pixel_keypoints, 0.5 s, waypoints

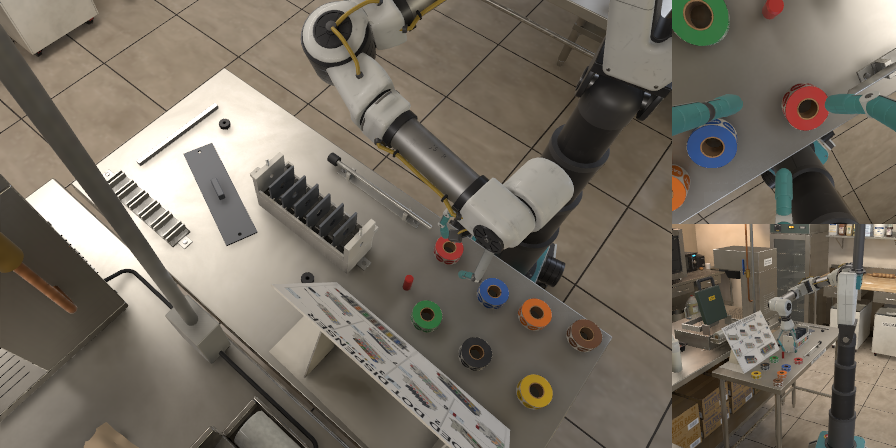R 246 50 990, -9 32 94, 18 -93 33, 78, tips 0 -46 200, 39 23 199, -39 22 200. Base. Camera 998, 1 -48 -88

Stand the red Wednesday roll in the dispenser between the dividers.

R646490554636549556601490537t500500500i500500500m500500500
